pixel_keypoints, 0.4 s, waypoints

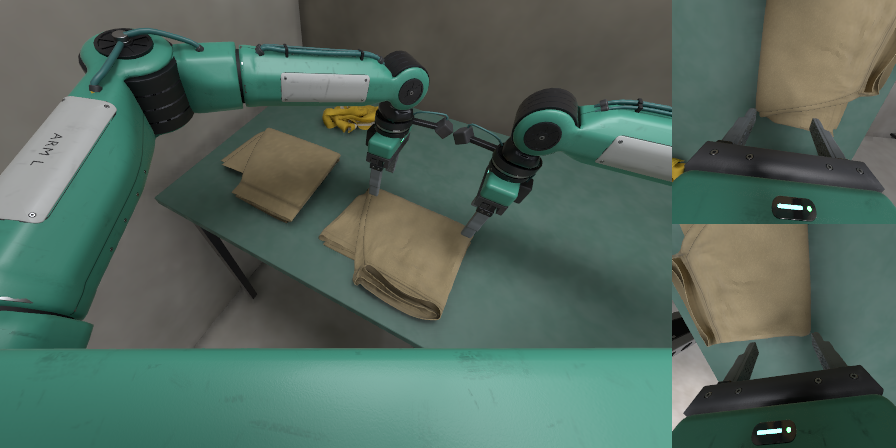R 277 -16 541, -6 60 80, 50 -67 55, 79. L 105 -103 604, -1 63 77, -51 67 -55, 80. Base. Head 0 55. Camera 1349, 0 -57 -82

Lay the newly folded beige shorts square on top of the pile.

R656429589623517566633474566 L560374571540458561555425555 B500500500
